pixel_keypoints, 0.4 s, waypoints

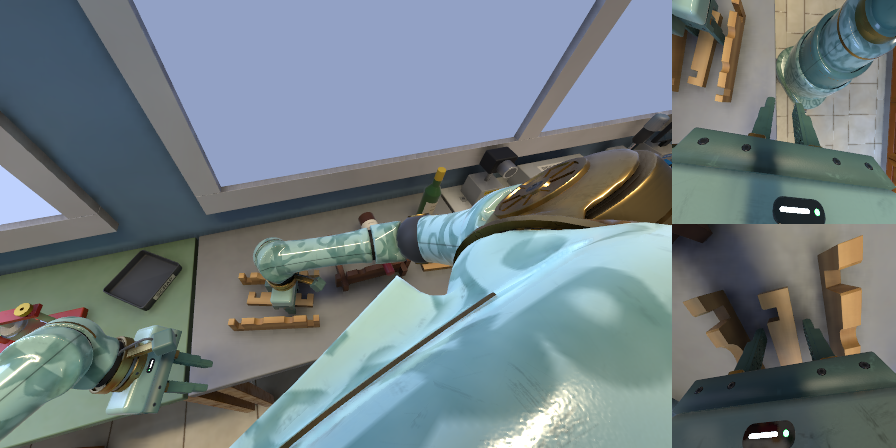R -113 199 700, 5 61 79, -3 79 -61, 51. L -237 267 465, 48 52 71, 4 79 -61, 26. Base. Head -45 52. Camera 688, 0 -61 -79

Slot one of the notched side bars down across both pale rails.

R447580500457602483456619518 L296709502362747500368703500 B500500500
